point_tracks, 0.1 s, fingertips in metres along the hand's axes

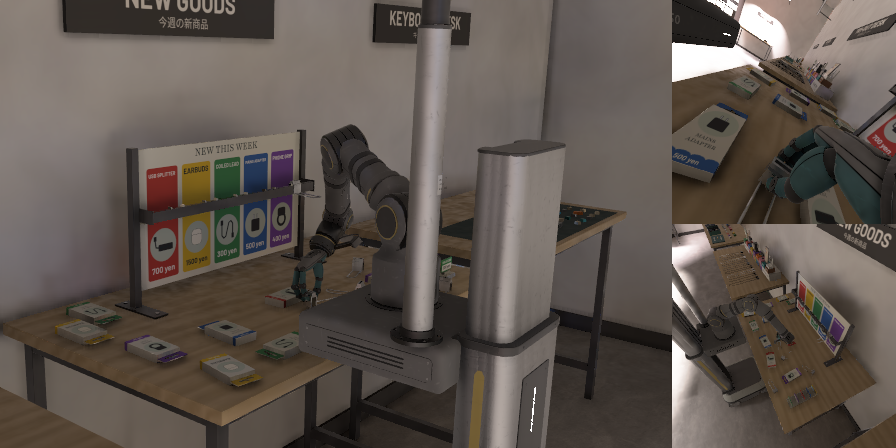R -62 171 1881, 4 100 -3, -78 1 -63, 13, tips 12 26 104, 18 51 105, 4 52 105. Base. Camera 622, 3 -97 -22
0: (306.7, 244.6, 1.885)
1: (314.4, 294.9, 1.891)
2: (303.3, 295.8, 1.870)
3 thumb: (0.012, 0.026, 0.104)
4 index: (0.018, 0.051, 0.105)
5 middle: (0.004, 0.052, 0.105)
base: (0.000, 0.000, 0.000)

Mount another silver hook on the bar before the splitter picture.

0: (307.0, 234.9, 1.879)
1: (312.5, 285.5, 1.881)
2: (305.7, 286.1, 1.869)
3 thumb: (0.013, 0.038, 0.101)
4 index: (0.018, 0.043, 0.102)
5 middle: (0.004, 0.048, 0.104)
